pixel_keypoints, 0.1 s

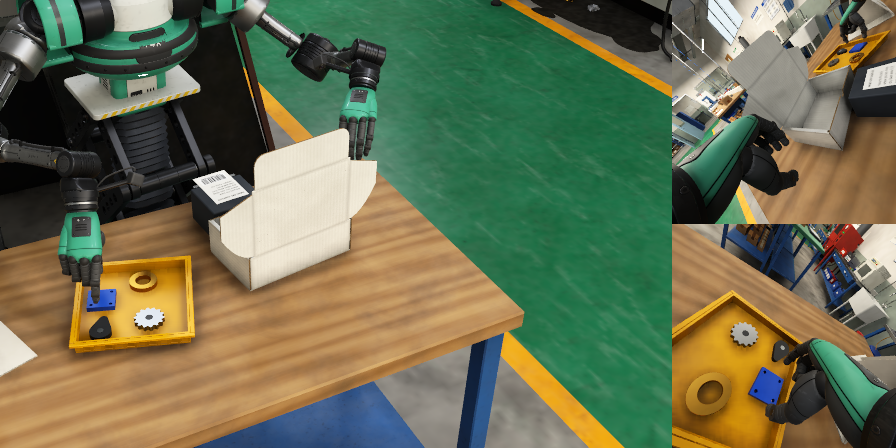R -447 109 1684, -2 81 58, 14 58 -80, 45, tips 15 6 124, 15 88 126, 6 44 75, -10 40 66, -21 39 60. L 25 -155 1925, -7 93 35, 15 -33 93, 39, tips 15 -20 125, 21 -74 125, 4 -74 125, -13 -75 121, -28 -77 109. Base. Camera 1973, 2 -82 -57

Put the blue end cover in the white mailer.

R255523509265582509262618507t500500500i500500500m500501500r500500499l500500500 L515309500512385502509397498t500499500i500500500m500500500l500501500 B500500500
